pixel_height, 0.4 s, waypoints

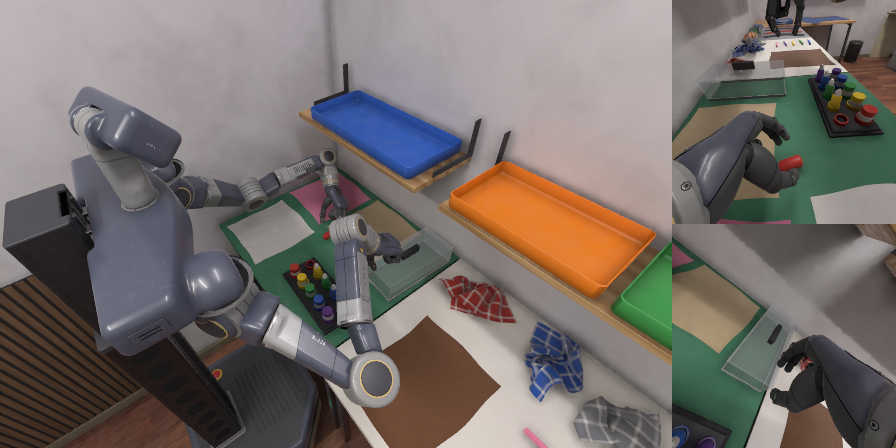R 82 742 607, 0 100 0, 82 0 57, 33, tips 15 23 125, 23 71 125, 6 71 125, -10 40 66, -21 39 60. L -76 853 885, -36 84 -41, -75 0 66, 46, tips 15 -16 124, 24 -77 125, 6 -77 125, -10 -40 66, -21 -39 60. Base. Camera 915, -4 69 72, 100 6 0

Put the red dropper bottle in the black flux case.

R380261173500500500501t500500500i500500500m500500500r500500500l500500500 L329231020500500500501t500500500i500500500m500500500l500500500 B500500500
